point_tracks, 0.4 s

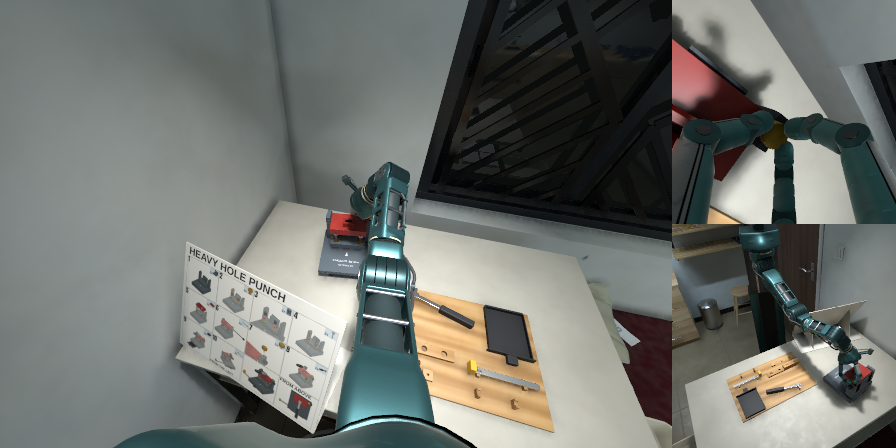R 113 -39 863, 21 22 95, 96 -24 -15, 17, tips 0 -20 152, 8 5 148, -18 10 152. Base. Head 34 46. Camera 742, 0 -70 -71
0: (366.4, 199.8, 0.748)
1: (364.4, 212.3, 0.866)
2: (375.5, 209.5, 0.860)
3: (0.000, -0.020, 0.152)
4: (0.008, 0.005, 0.148)
5: (-0.018, 0.010, 0.152)
base: (0.000, 0.000, 0.000)
head: (0.596, 0.794)

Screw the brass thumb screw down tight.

0: (356.1, 195.0, 0.764)
1: (367.6, 210.8, 0.868)
2: (373.2, 211.4, 0.857)
3: (0.000, -0.012, 0.148)
4: (0.006, 0.003, 0.146)
5: (-0.005, 0.003, 0.146)
